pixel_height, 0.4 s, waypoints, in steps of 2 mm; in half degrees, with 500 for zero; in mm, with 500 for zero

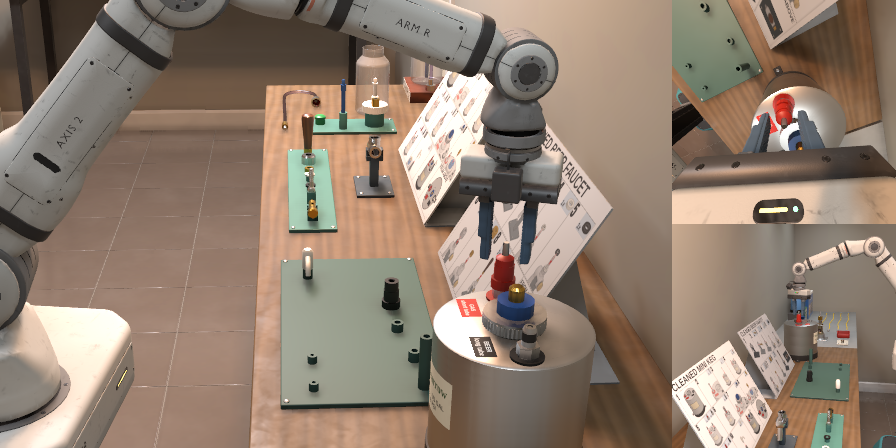R 204 501 1063, 1 100 0, 96 -1 -29, 36. Camera 1556, 0 40 91, 100 -1 0

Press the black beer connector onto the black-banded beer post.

R495207548500500500506
